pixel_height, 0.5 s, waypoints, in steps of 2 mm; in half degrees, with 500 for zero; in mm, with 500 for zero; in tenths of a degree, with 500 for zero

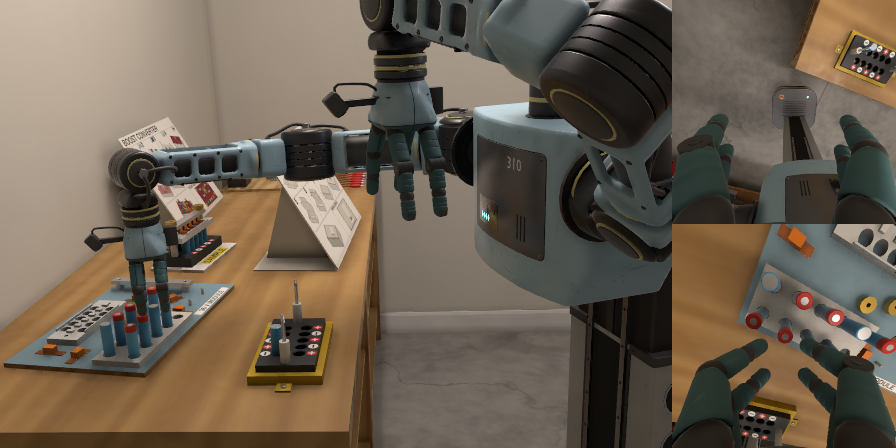R -327 432 1103, 1 100 0, -24 1 97, 32, tips 19 -24 131, 19 24 131, -19 24 131, -19 -23 131. L 70 203 821, 0 100 0, -26 0 97, 112, tips 19 66 131, 19 -66 131, -19 -66 131, -19 66 131. Base. Camera 1390, -1 28 96, 100 5 0

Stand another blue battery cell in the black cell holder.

R151307472500502501486t500511500i500489500m500490500r500510500 L403193594 B500500500
